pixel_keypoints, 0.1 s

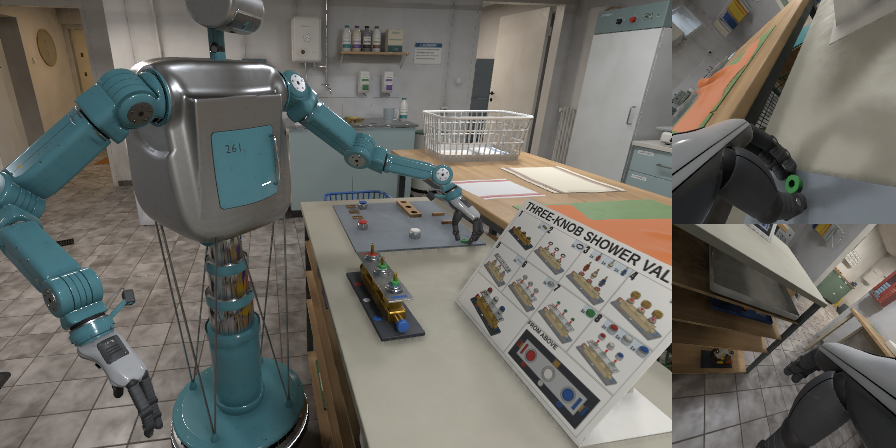R -342 312 683, -1 93 36, 80 22 -56, 96, tips 15 -12 123, 21 106 124, 4 106 125. L 425 47 1323, -1 93 36, -83 -20 51, 26, tips 15 -25 125, 24 -66 126, 7 -66 125. Base. Camera 1337, 1 -93 -36

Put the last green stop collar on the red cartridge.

R287685500 L631469500623519497631522504t500494500i500501500m500505500 B500500500
